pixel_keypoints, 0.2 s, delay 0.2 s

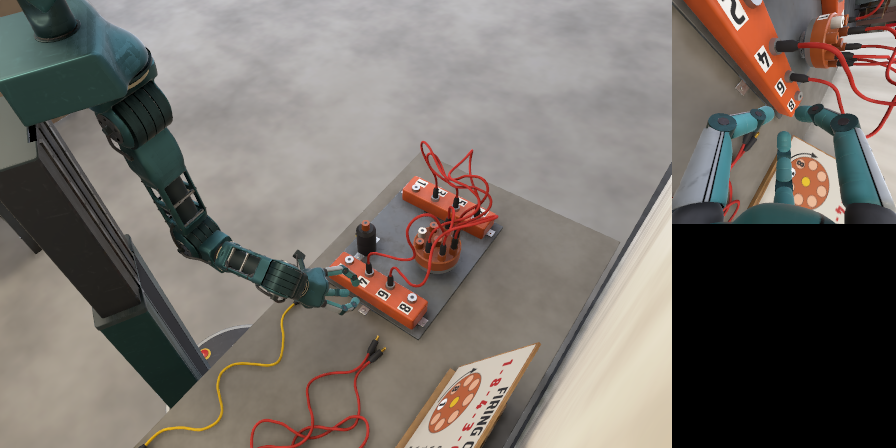R 34 162 1225, 80 17 58, 60 -18 -78, 30, tips 0 -23 153, 21 12 153, -21 12 153. Base. Camera 1180, -8 -64 -77

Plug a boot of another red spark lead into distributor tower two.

R472599500509608495519622492t500500500i500500500m500500500 B500500500
